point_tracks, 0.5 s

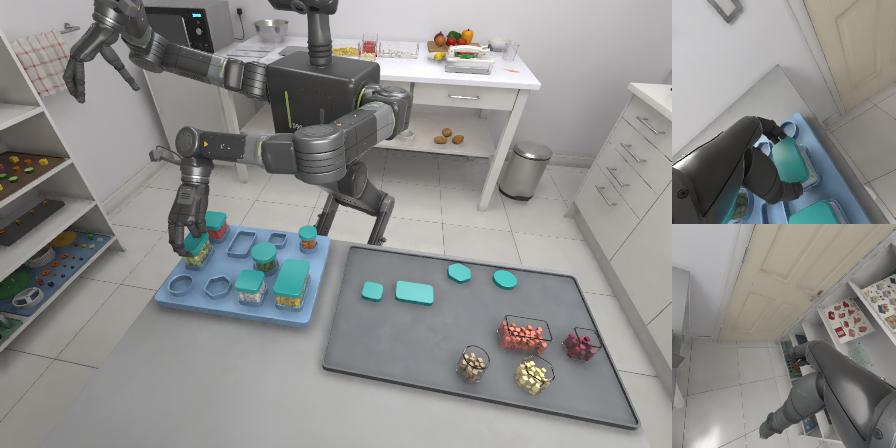R -534 -311 787, 0 76 65, -77 41 -48, 96, tips 15 -12 123, 21 106 124, 4 106 125, -13 107 122, -28 104 102. L -341 36 800, 0 76 65, 17 -64 75, 68, tips 15 -6 124, 23 -89 125, 6 -89 125, -10 -43 56, -22 -42 51. Base. Camera 644, 0 -76 -65
0: (82.0, 32.5, 0.709)
1: (133.4, 85.0, 0.815)
2: (78.9, 96.0, 0.759)
3: (0.015, -0.012, 0.123)
4: (0.021, 0.106, 0.124)
5: (0.004, 0.106, 0.125)
6: (-0.013, 0.107, 0.122)
7: (-0.028, 0.104, 0.102)
10: (176.5, 197.4, 0.722)
11: (200.6, 226.3, 0.833)
12: (182.5, 251.1, 0.767)
13: (0.015, -0.006, 0.124)
14: (0.023, -0.089, 0.125)
15: (0.006, -0.089, 0.125)
16: (-0.010, -0.043, 0.056)
17: (-0.022, -0.042, 0.051)
base: (0.000, 0.000, 0.000)

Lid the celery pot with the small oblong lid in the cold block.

10: (178.1, 200.8, 0.729)
11: (200.5, 230.9, 0.834)
12: (185.7, 251.7, 0.779)
13: (0.017, -0.044, 0.117)
14: (0.022, -0.069, 0.124)
15: (0.005, -0.070, 0.122)
16: (-0.011, -0.042, 0.056)
17: (-0.021, -0.041, 0.051)
